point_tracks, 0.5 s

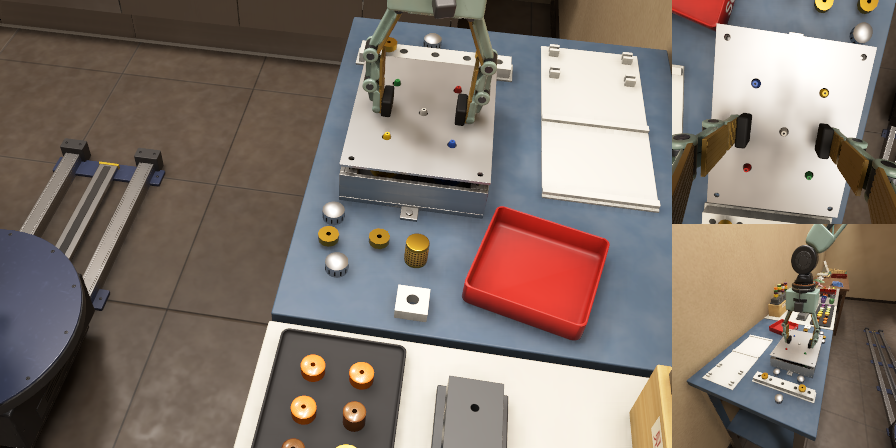R 125 -172 1094, -1 67 74, -99 -13 11, 117. Camera 782, 1 -67 -74
0: (432.6, 27.3, 1.004)
1: (472.8, 106.3, 1.086)
2: (375.4, 94.8, 1.101)

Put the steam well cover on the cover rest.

0: (476.7, 5.2, 0.978)
1: (510.9, 87.4, 1.060)
2: (417.6, 76.7, 1.074)
